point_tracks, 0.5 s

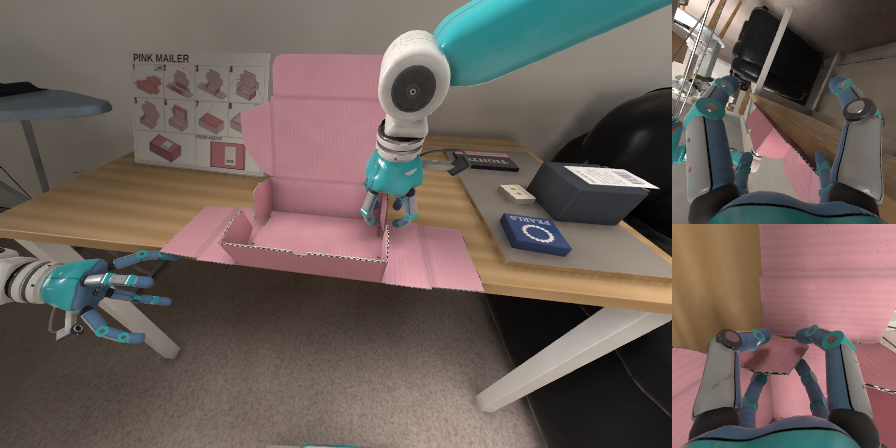R 90 -21 403, 5 63 78, -81 48 -34, 41, tips 0 -28 123, 26 0 123, 0 26 123, -26 0 123. L -303 116 376, 92 22 32, -39 48 79, 120, tips 0 67 123, 66 0 123, 0 -67 123, -66 0 124. Base. Head 2 40. Camera 1036, 0 -77 -64
0: (395.9, 153.1, 0.310)
1: (396.9, 203.7, 0.413)
2: (372.3, 219.3, 0.392)
3: (0.000, -0.028, 0.123)
4: (0.026, 0.000, 0.123)
5: (0.000, 0.026, 0.123)
6: (-0.026, 0.000, 0.123)
10: (60.6, 282.7, 0.338)
11: (163.6, 300.6, 0.432)
12: (142.7, 280.7, 0.321)
13: (0.000, 0.067, 0.123)
14: (0.066, 0.000, 0.123)
15: (0.000, -0.067, 0.123)
16: (-0.066, 0.000, 0.124)
base: (0.000, 0.000, 0.000)
head: (0.036, 0.695)

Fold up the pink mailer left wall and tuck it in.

0: (395.9, 153.2, 0.310)
1: (393.7, 205.7, 0.411)
2: (375.7, 217.2, 0.395)
3: (0.000, -0.020, 0.123)
4: (0.017, 0.000, 0.123)
5: (0.000, 0.017, 0.123)
6: (-0.017, 0.000, 0.123)
10: (60.9, 282.5, 0.338)
11: (163.7, 300.4, 0.432)
12: (143.0, 280.5, 0.322)
13: (0.000, 0.066, 0.123)
16: (-0.070, 0.000, 0.122)
